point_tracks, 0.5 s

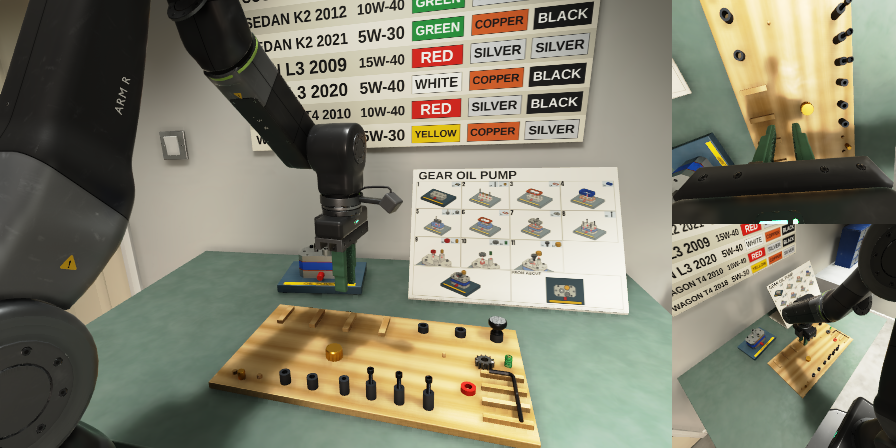R 16 96 665, 5 96 28, -43 28 -86, 23. Base. Camera 410, -5 -96 -28
0: (341.2, 211.6, 0.631)
1: (349.2, 274.5, 0.683)
2: (339.0, 284.4, 0.647)
base: (0.000, 0.000, 0.000)

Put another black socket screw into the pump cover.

0: (365.7, 242.7, 0.518)
1: (371.3, 315.0, 0.571)
2: (363.7, 330.3, 0.533)
